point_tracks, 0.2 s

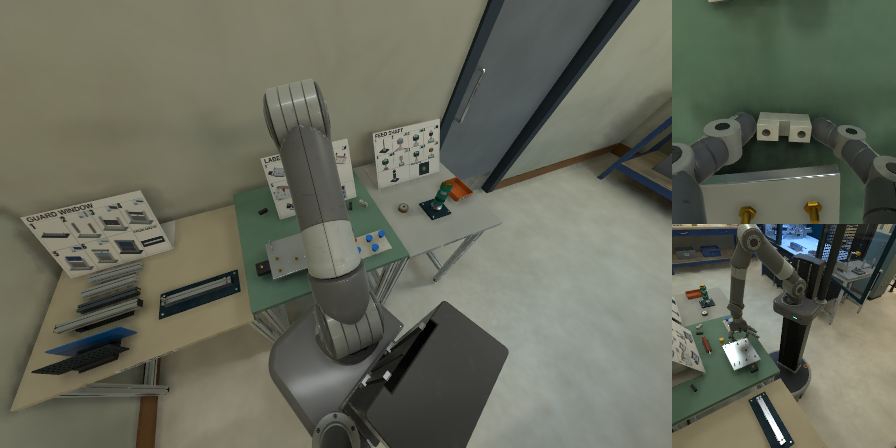R -32 127 978, 0 60 80, 20 78 -59, 48, tips 0 -37 176, 30 124 157, 0 34 178, -30 124 157. Base. Head -45 53. Camera 883, 0 -60 -80
0: (326.7, 237.1, 0.882)
1: (326.2, 245.7, 0.997)
2: (329.0, 259.0, 0.958)
3: (0.000, -0.037, 0.176)
4: (0.030, 0.124, 0.157)
5: (0.000, 0.034, 0.178)
6: (-0.030, 0.124, 0.157)
base: (0.000, 0.000, 0.000)
head: (-0.792, 0.925)

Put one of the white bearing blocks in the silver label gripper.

0: (326.7, 237.2, 0.882)
1: (326.6, 247.7, 0.992)
2: (328.6, 257.1, 0.964)
3: (0.000, -0.033, 0.175)
4: (0.030, 0.123, 0.158)
5: (0.000, 0.030, 0.177)
6: (-0.030, 0.123, 0.158)
base: (0.000, 0.000, -0.001)
